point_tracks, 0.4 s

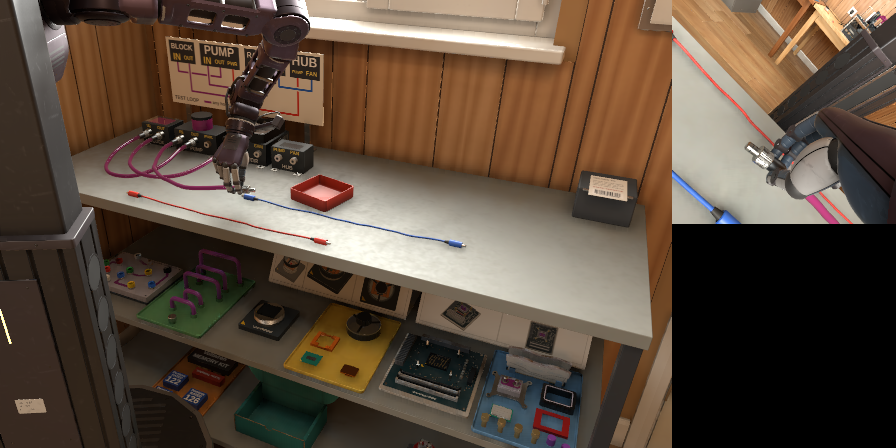R -218 -81 1271, -1 86 51, -32 48 -82, 7, tips 12 28 104, 21 48 105, 6 48 106, -8 34 49, -18 34 44. Base. Camera 592, 2 -88 -48
0: (232.6, 135.8, 1.209)
1: (239.6, 183.8, 1.282)
2: (234.0, 189.1, 1.259)
3: (0.012, 0.028, 0.104)
4: (0.021, 0.048, 0.105)
5: (0.006, 0.048, 0.106)
6: (-0.008, 0.034, 0.049)
7: (-0.018, 0.034, 0.044)
base: (0.000, 0.000, 0.000)

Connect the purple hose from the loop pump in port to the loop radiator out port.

0: (228.3, 131.0, 1.228)
1: (233.5, 176.2, 1.307)
2: (231.9, 180.9, 1.291)
3: (0.019, 0.069, 0.079)
4: (0.015, 0.027, 0.094)
5: (0.003, 0.026, 0.092)
6: (-0.009, 0.035, 0.048)
